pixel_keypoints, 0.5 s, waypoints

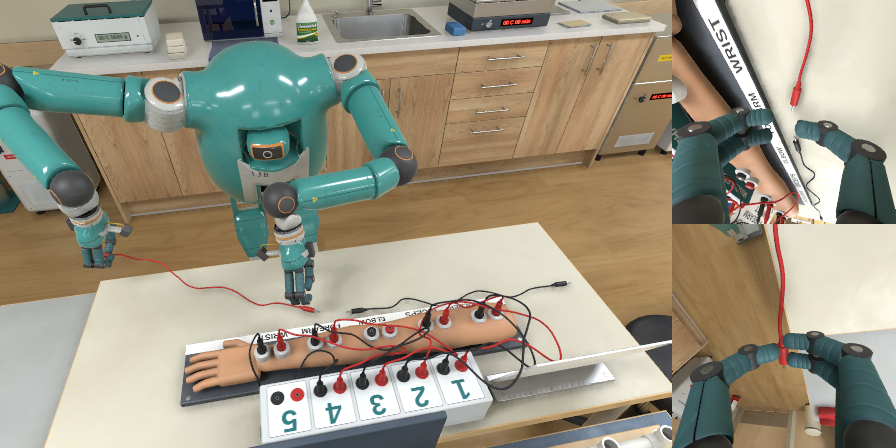R -542 77 958, -15 62 77, -1 78 -63, 4, tips 0 -13 130, 12 7 131, -12 10 132. L -65 158 898, 19 87 44, 19 -48 86, 21, tips 0 19 129, 12 -18 131, -12 -19 131. Base. Camera 780, -1 -74 -67

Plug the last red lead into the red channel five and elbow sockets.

R257500500274542498272551502t500513492i500491495m500488493 L458561554472618547466634550t500501500i500500500m500500500 B500500500
